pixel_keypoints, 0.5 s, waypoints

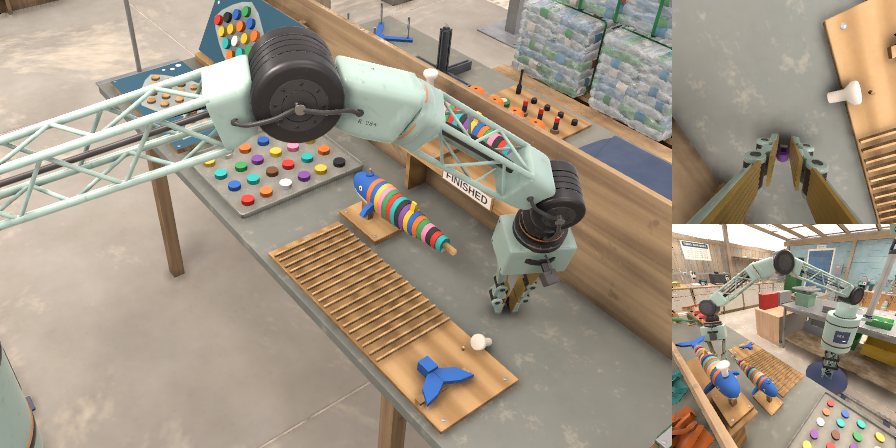R 340 152 1402, -3 58 81, -99 6 -8, 20. Base. Camera 1027, 0 -77 -63

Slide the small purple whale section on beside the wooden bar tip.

R653497476638551477630557473 B500500500
